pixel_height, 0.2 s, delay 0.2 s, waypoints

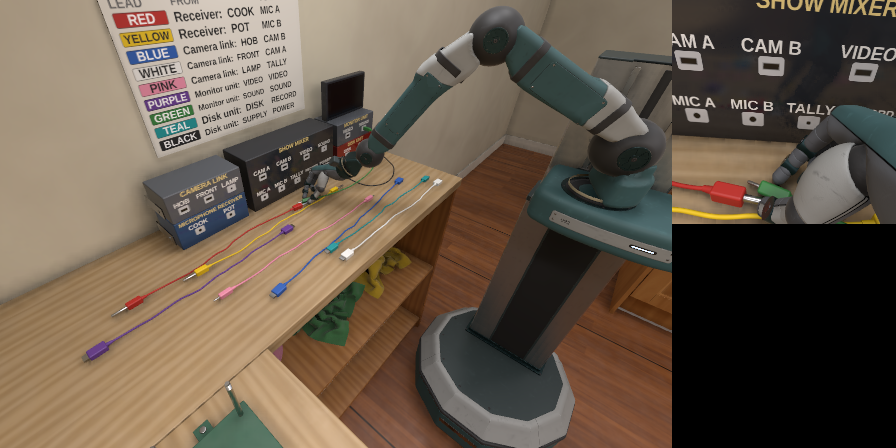R -86 520 796, -51 80 -31, -51 0 86, 7, tips 15 31 124, 15 63 126, 7 43 74. Base. Camera 540, 0 62 79, 100 0 0

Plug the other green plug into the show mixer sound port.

R307196019500500500494t500506500i500496500m500500500 B500500500
